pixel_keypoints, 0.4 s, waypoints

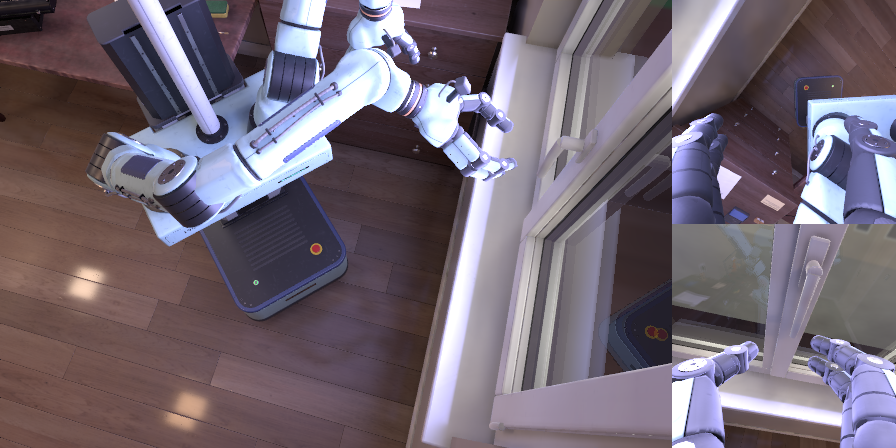R 296 -142 937, 89 35 30, -20 87 -45, 68, tips 0 -46 177, 15 44 178, -15 44 178. L 82 -329 1117, 6 35 93, -87 48 -13, 152, tips 0 92 177, 15 -91 178, -15 -91 178. Camera 2235, -6 -35 -93

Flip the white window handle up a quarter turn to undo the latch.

R615358485676367476667435485t500499500i500500500m500500500 L538211499
